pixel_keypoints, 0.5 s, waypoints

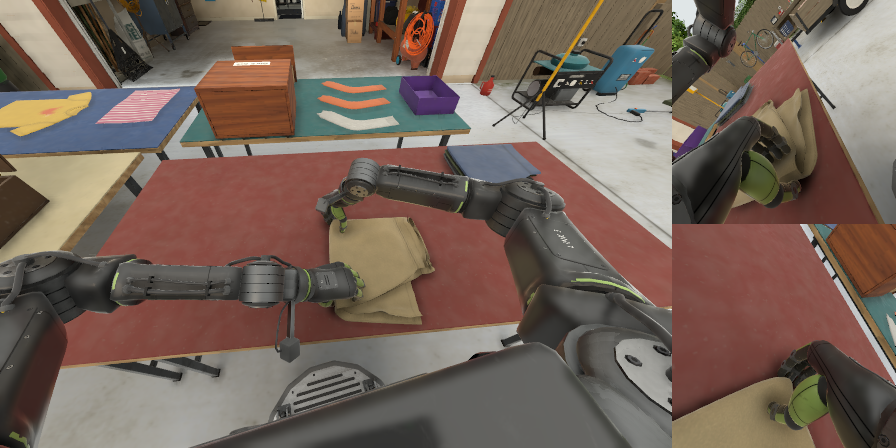R -1 1 663, 10 72 68, -64 -48 60, 36, tips 15 19 124, 21 69 125, 4 69 126, -13 68 122, -27 69 109. L 19 173 517, 17 50 85, -95 32 0, 38, tips 14 -16 124, 21 -69 126, 4 -69 126, -12 -67 122, -28 -70 109. Base. Head -14 50. Camera 1308, 0 -64 -77

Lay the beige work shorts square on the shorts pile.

R495450496505506500495494492t500499500i500491500m500489500r500489500l500490500 L501588508502613507517605506t501500500i500512499m500511499r500512500l501510500 B500500500
